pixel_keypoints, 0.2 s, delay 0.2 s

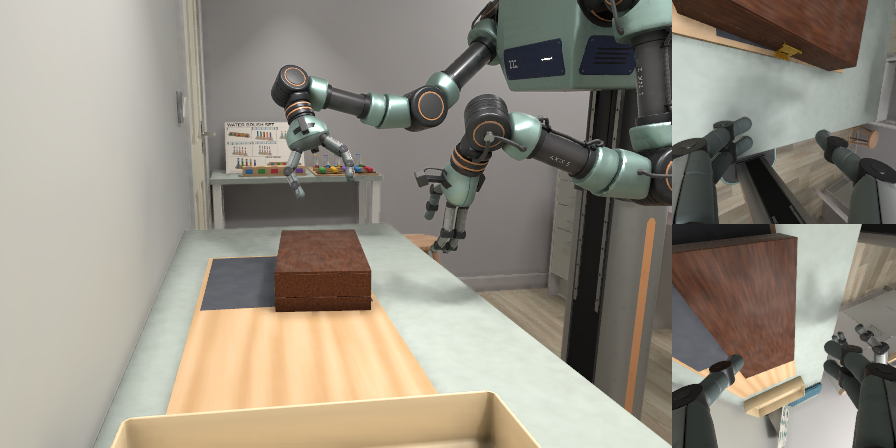R -23 -83 1095, 32 90 -30, 94 -34 -3, 88, tips 0 -54 145, 12 52 147, -12 52 146. L 185 9 1008, -22 72 66, -12 -69 71, 69, tips 0 44 146, 12 -43 147, -12 -43 147. Base. Camera 348, 0 -98 -21

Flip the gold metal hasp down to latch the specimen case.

done
